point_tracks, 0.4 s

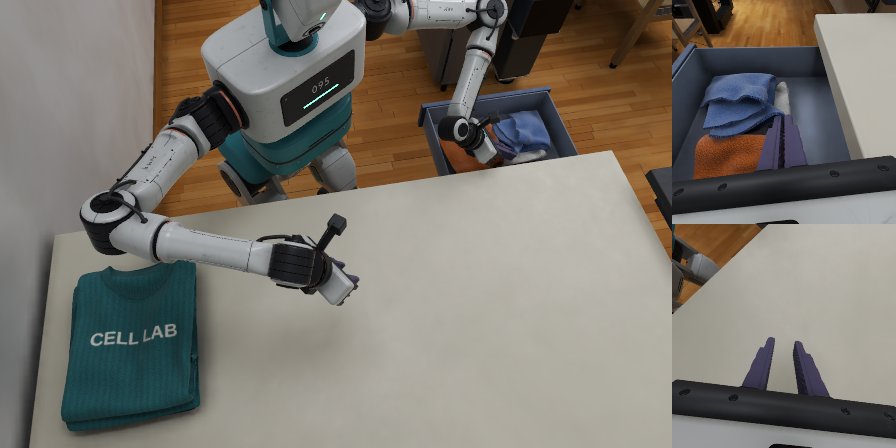R 19 100 939, 33 16 93, 68 65 -35, 30. L 502 -202 1362, 78 16 60, 25 81 -54, 3. Base. Camera 1871, -2 -46 -89
0: (323.5, 269.4, 0.827)
1: (336.0, 264.9, 0.947)
2: (353.2, 282.2, 0.930)
10: (484.1, 142.3, 1.290)
11: (510.6, 156.1, 1.356)
12: (507.0, 150.1, 1.369)
base: (0.000, 0.000, 0.000)

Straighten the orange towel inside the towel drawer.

10: (483.9, 143.5, 1.291)
11: (511.7, 156.7, 1.354)
12: (506.1, 151.9, 1.371)
